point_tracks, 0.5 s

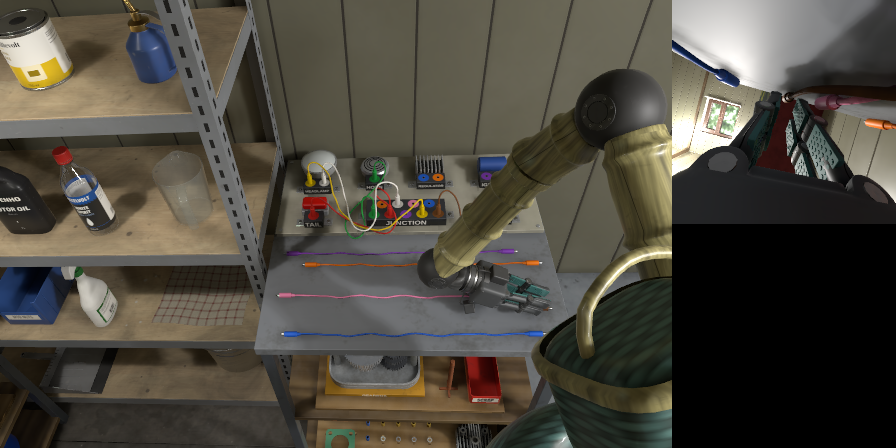R 431 163 1153, 94 30 12, 15 -73 66, 19. Base. Camera 1845, -9 -68 -73
0: (484.7, 282.6, 1.138)
1: (536.4, 306.4, 1.140)
2: (534.6, 291.4, 1.166)
base: (0.000, 0.000, 0.000)

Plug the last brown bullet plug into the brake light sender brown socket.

0: (484.8, 284.1, 1.141)
1: (536.3, 307.9, 1.143)
2: (534.5, 292.8, 1.169)
